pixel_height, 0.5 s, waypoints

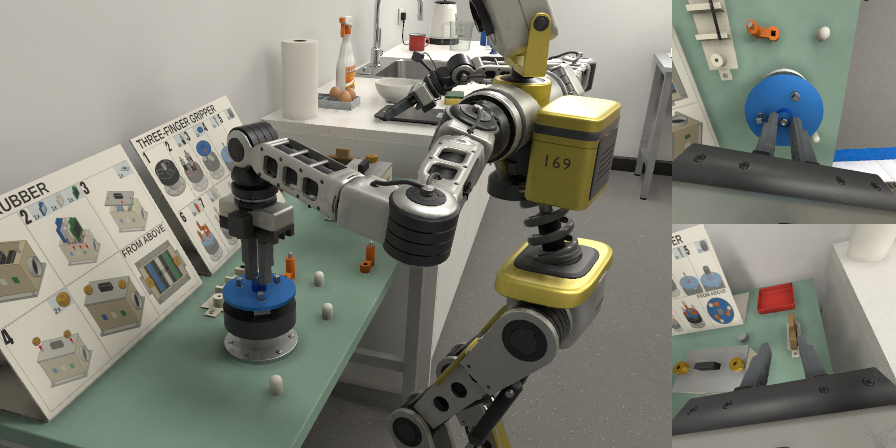R 145 398 1672, -80 58 16, 20 0 98, 37. L -117 475 912, 0 100 0, 82 0 -58, 18. Base. Camera 603, 0 39 92, 100 -1 0

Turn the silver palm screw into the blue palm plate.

R389112205499500500500 L257273129500380500500 B500500500
